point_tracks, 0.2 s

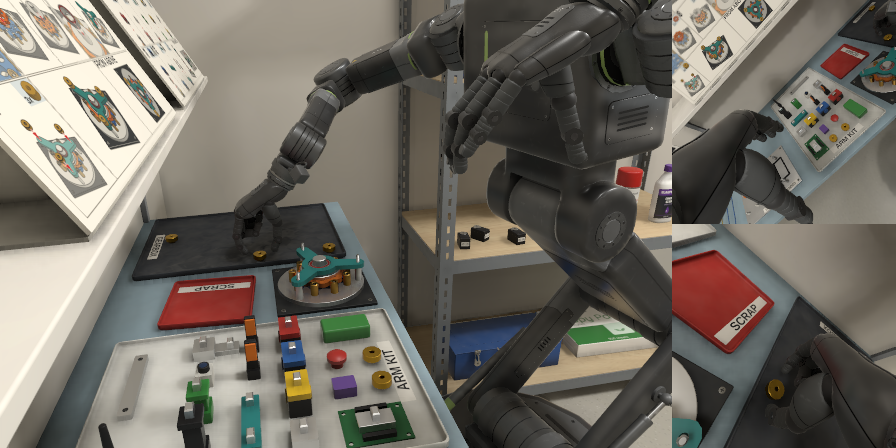R -155 46 1021, 4 92 38, -98 11 -14, 28, tips 15 17 124, 15 76 125, 6 43 74, -10 40 66, -21 39 59. L 177 -69 500, 5 92 38, 100 -3 -4, 96, tips 15 12 123, 21 -106 124, 4 -106 125, -13 -107 122, -28 -104 102. Base. Camera 1185, -4 -93 -38
0: (251.6, 189.3, 0.976)
1: (270.0, 244.7, 1.025)
2: (246.0, 247.3, 1.018)
3: (0.015, 0.017, 0.124)
4: (0.015, 0.076, 0.125)
5: (0.006, 0.043, 0.074)
6: (-0.010, 0.040, 0.066)
7: (-0.021, 0.039, 0.059)
10: (526.5, 22.1, 0.455)
11: (575.2, 150.8, 0.497)
12: (455.6, 155.6, 0.502)
13: (0.015, 0.012, 0.123)
14: (0.021, -0.106, 0.124)
15: (0.004, -0.106, 0.125)
16: (-0.013, -0.107, 0.122)
17: (-0.028, -0.104, 0.102)
base: (0.000, 0.000, 0.000)

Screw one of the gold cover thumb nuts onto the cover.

0: (252.4, 195.5, 0.980)
1: (270.8, 250.3, 1.029)
2: (246.5, 253.0, 1.022)
3: (0.015, 0.015, 0.124)
4: (0.015, 0.075, 0.125)
5: (0.006, 0.044, 0.074)
6: (-0.010, 0.040, 0.065)
10: (526.3, 22.0, 0.455)
11: (575.1, 150.6, 0.497)
12: (455.5, 155.5, 0.503)
